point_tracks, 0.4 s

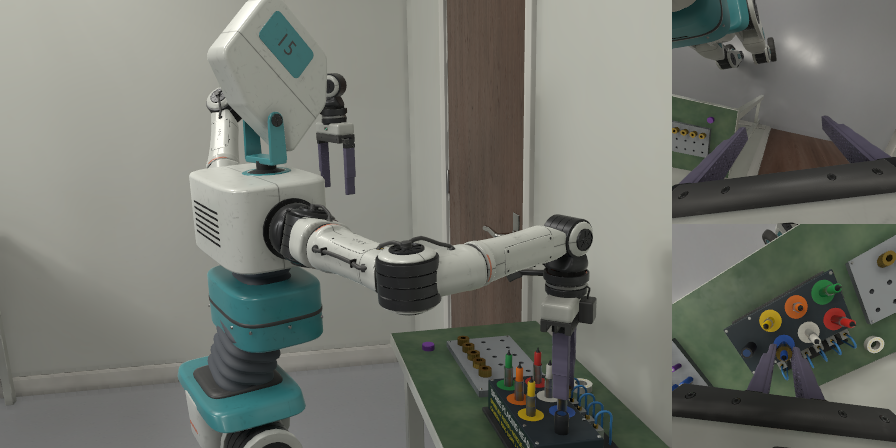R 377 269 1112, 6 97 23, 52 -23 83, 26. L 4 -99 1757, 5 97 23, -45 -18 87, 128. Base. Camera 652, -5 -97 -23
0: (564.1, 317.6, 1.084)
1: (559.1, 391.6, 1.093)
2: (565.7, 379.6, 1.131)
10: (334.1, 139.4, 1.729)
11: (324.2, 181.6, 1.821)
12: (350.0, 189.0, 1.692)
base: (0.000, 0.000, 0.000)

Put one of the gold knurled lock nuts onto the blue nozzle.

0: (564.3, 318.7, 1.085)
1: (551.3, 387.9, 1.110)
2: (574.1, 385.0, 1.116)
10: (334.3, 139.3, 1.729)
11: (324.3, 181.6, 1.821)
12: (350.2, 189.0, 1.692)
